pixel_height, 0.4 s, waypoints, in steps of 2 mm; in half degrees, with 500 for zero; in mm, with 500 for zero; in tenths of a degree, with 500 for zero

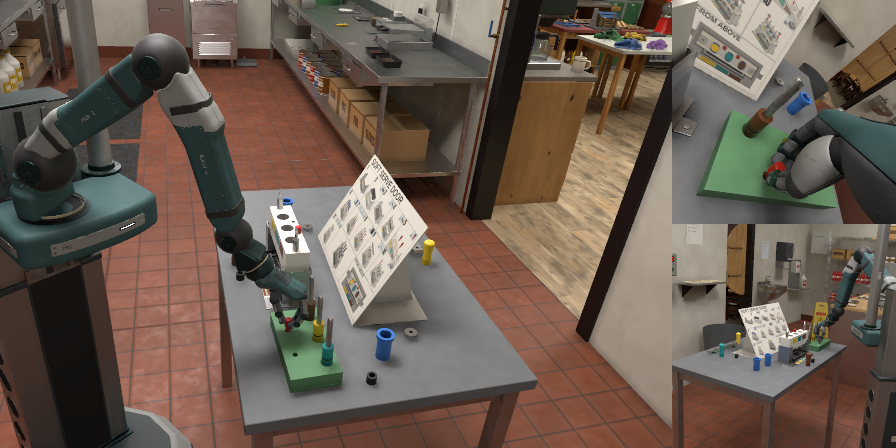R -47 796 986, 1 100 0, 99 -1 -15, 8, tips 15 34 124, 21 58 125, 4 56 125. Base. Camera 1714, 4 49 87, 100 -7 0

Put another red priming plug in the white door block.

R269250511499473500492t501511497i499492497m501497499 B500500500
